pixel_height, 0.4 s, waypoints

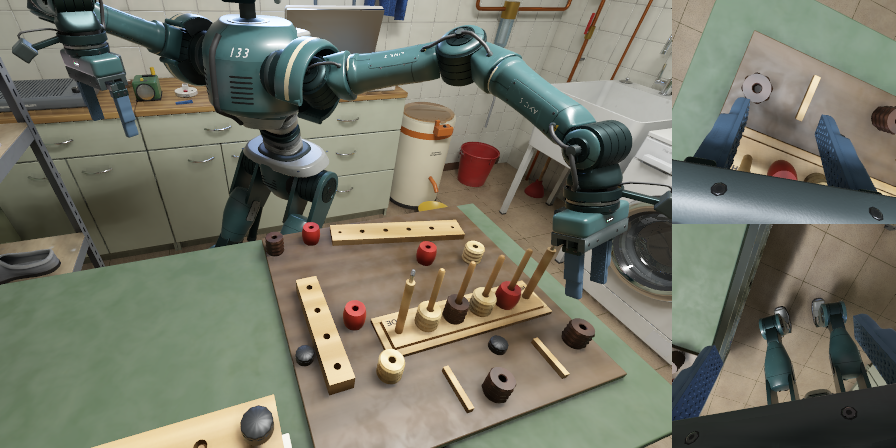R -413 276 650, 0 100 0, -81 0 58, 110. L 403 388 374, 19 92 -35, -87 0 -49, 56. Base. Camera 544, 3 61 79, 100 -4 0

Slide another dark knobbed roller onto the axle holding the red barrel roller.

R112120268500500500500 L594313091502492501500 B500500500
